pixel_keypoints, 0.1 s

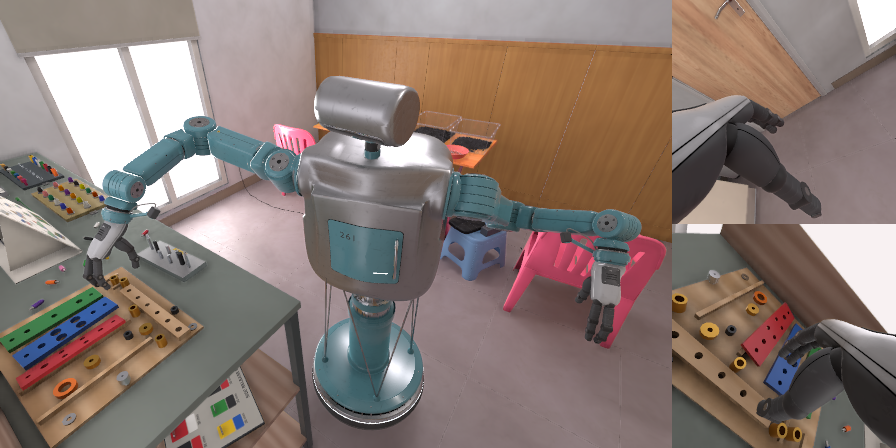R -543 124 838, 4 81 59, -52 52 -67, 64, tips 15 9 125, 23 89 126, 6 89 125. L 588 219 782, 2 83 56, 33 -53 78, 96, tips 15 12 123, 21 -106 124, 4 -106 125. Base. Camera 676, -1 -83 -56

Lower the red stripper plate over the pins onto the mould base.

R257524485299564485260596488t500498499i500499500m500498500 B500500500
